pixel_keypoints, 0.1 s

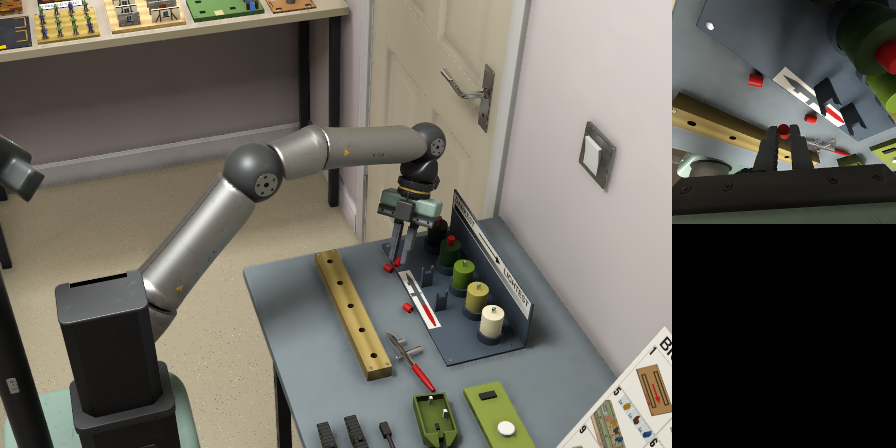R 121 61 1763, -20 95 22, 91 27 -32, 13. Base. Camera 1241, 1 -77 -63

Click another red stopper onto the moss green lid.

R583460484564540497577548497 B500500500
